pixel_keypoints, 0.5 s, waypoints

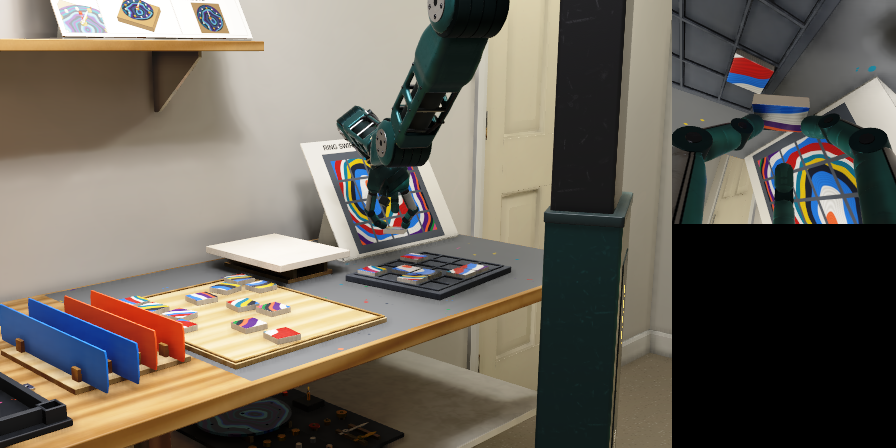R 130 -13 1978, 14 77 62, -79 -30 54, 45, tips 0 -30 154, 23 13 154, -32 18 152. Base. Camera 479, 0 -98 -19

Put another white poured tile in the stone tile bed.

R592456507613521505600507507t500508498i489494495m500500500 B500500500
